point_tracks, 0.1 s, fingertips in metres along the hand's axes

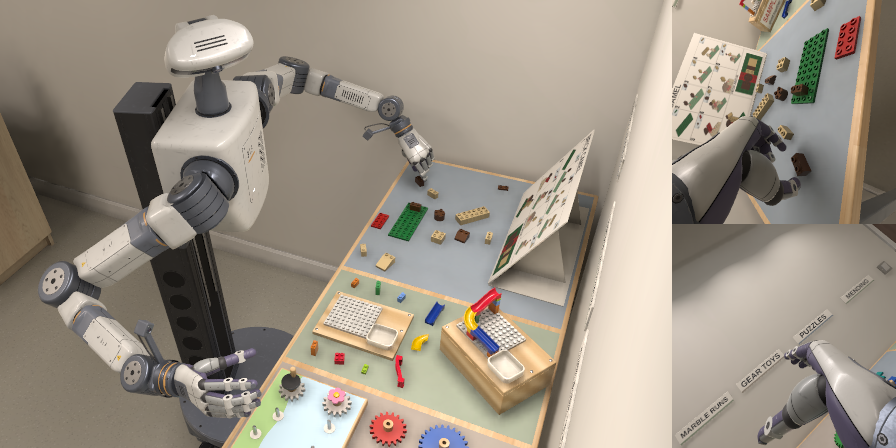R -145 247 1078, 97 -23 8, 15 28 -95, 96, tips 15 -12 123, 21 106 124, 4 106 125, -13 107 122, -28 104 102. L 260 -158 1976, 34 62 70, -40 -58 71, 27, tips 15 -18 124, 15 -76 125, 6 -44 74, -10 -41 66, -21 -39 59. Base. Camera 1206, -4 -76 -64
0: (179.2, 386.9, 1.068)
1: (248.5, 352.7, 1.133)
2: (249.9, 387.0, 1.023)
3 thumb: (0.015, -0.012, 0.123)
4 index: (0.021, 0.106, 0.124)
5 middle: (0.004, 0.106, 0.125)
6 ring: (-0.013, 0.107, 0.122)
7 little: (-0.028, 0.104, 0.102)
10: (408.8, 144.5, 1.891)
11: (414.9, 168.0, 1.992)
12: (422.4, 176.0, 1.959)
13 thumb: (0.015, -0.018, 0.124)
14 index: (0.015, -0.076, 0.125)
15 middle: (0.006, -0.044, 0.074)
16 ring: (-0.010, -0.041, 0.066)
17 little: (-0.021, -0.039, 0.059)
base: (0.000, 0.000, 0.000)

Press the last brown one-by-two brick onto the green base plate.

0: (179.3, 386.8, 1.069)
1: (248.7, 352.6, 1.133)
2: (250.1, 386.8, 1.023)
10: (408.6, 149.6, 1.903)
11: (415.2, 173.3, 2.002)
12: (421.6, 180.2, 1.973)
13 thumb: (0.015, -0.023, 0.124)
14 index: (0.015, -0.072, 0.125)
15 middle: (0.006, -0.043, 0.073)
17 little: (-0.021, -0.039, 0.060)
